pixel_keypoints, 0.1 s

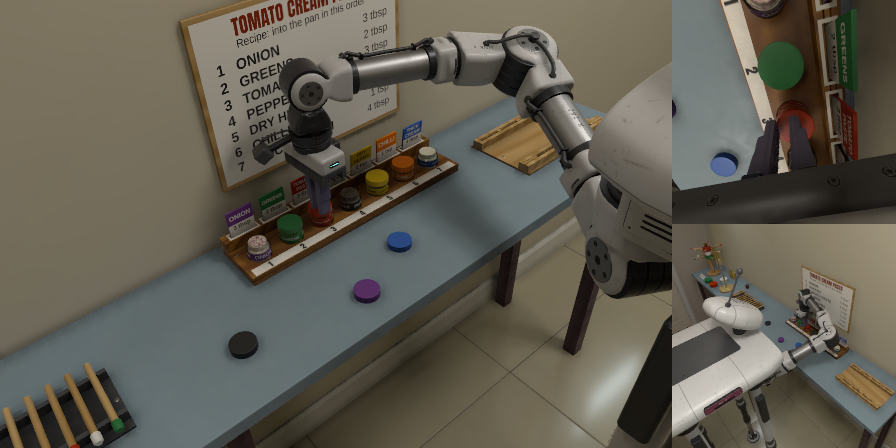R -28 -35 990, 9 78 62, -61 -45 65, 13. Base. Camera 1379, -8 -77 -63

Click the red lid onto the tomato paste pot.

R475381501490477499477463503
